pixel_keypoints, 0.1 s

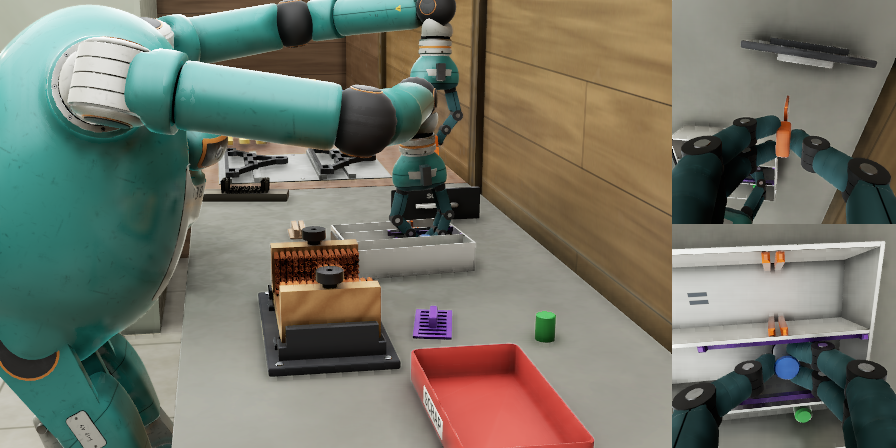R 147 23 1590, 9 95 30, 97 -15 18, 6, tips 0 -13 144, 12 10 146, -12 11 146. L 180 -161 1748, -1 99 13, 98 -2 21, 4, tips 0 11 145, 12 -11 146, -12 -11 146. Base. Camera 473, -1 -97 -26

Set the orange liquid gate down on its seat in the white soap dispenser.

R581430503580534503591532502t500529483i500477488m500477488 L598272500601369500591369501t500471483i500526486m500525486 B500500500
